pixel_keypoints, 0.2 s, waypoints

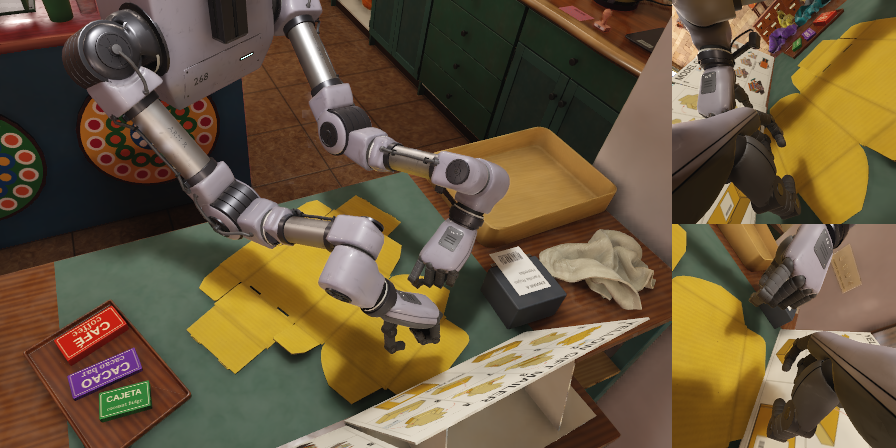R 142 215 907, 17 88 45, 93 -29 22, 23, tips 16 20 109, 23 73 110, 5 44 74, -11 40 66, -27 37 59. L 192 111 1015, 2 73 69, 68 -51 52, 24, tips 15 -20 108, 23 -73 109, 5 -43 75, -11 -40 66, -27 -38 60. Base. Camera 888, 5 -69 -72

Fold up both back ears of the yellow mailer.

R571612529571702518590690518t500501500i500500500m500500500r500500500l500500500 L598526534599576533585598530t500501500i500500500m500500501r500500501l500500500 B500500500
